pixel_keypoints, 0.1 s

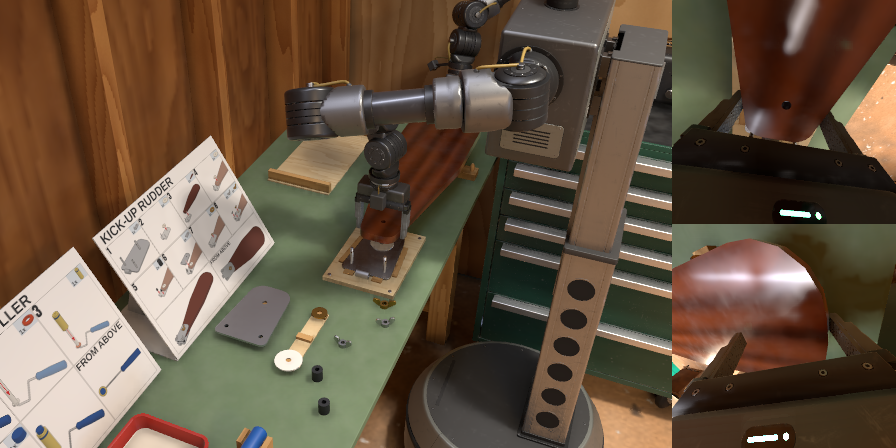R 327 -307 2174, -15 95 28, 37 -21 91, 110. L 106 8 1765, -1 82 58, 92 23 -31, 98. Base. Camera 1124, 0 -81 -59

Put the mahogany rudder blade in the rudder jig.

R620279500606345500616339500 L546440502566512504523497502
